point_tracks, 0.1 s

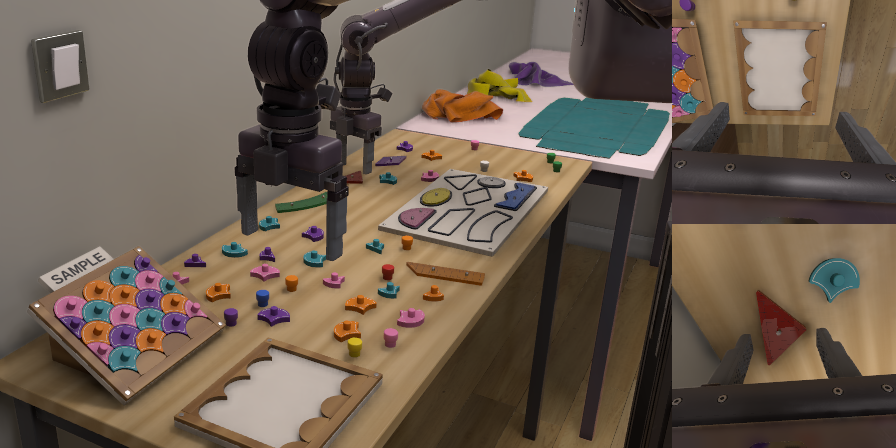R 41 -133 1719, -1 92 40, 73 29 -63, 65. L -52 13 896, -1 91 40, 84 23 -49, 110. Base. Camera 609, 1 -92 -40
0: (354.8, 110.5, 1.671)
1: (339.6, 158.7, 1.746)
2: (367.9, 167.8, 1.693)
10: (288.4, 134.5, 0.847)
11: (336.8, 248.2, 0.863)
12: (245.6, 221.5, 0.928)
base: (0.000, 0.000, 0.000)

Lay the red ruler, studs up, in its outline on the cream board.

0: (354.7, 117.5, 1.677)
1: (339.5, 165.2, 1.752)
2: (367.7, 174.5, 1.699)
10: (288.2, 134.6, 0.847)
11: (336.7, 248.3, 0.863)
12: (245.5, 221.5, 0.928)
